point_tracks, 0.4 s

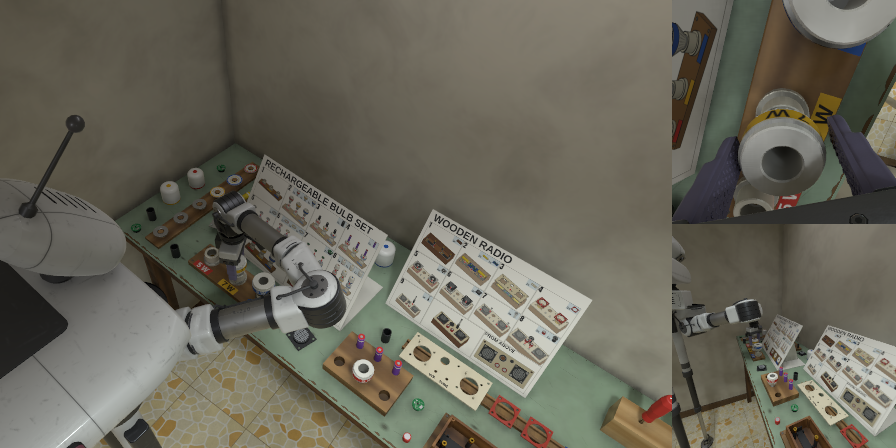R -267 110 1384, -7 67 74, -14 73 -67, 64. Base. Camera 1199, 7 -67 -74
0: (232.3, 235.1, 1.295)
1: (239.7, 252.1, 1.412)
2: (231.3, 276.8, 1.355)
base: (0.000, 0.000, 0.000)

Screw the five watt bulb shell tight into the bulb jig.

0: (232.1, 230.9, 1.284)
1: (239.7, 247.8, 1.403)
2: (230.9, 273.7, 1.343)
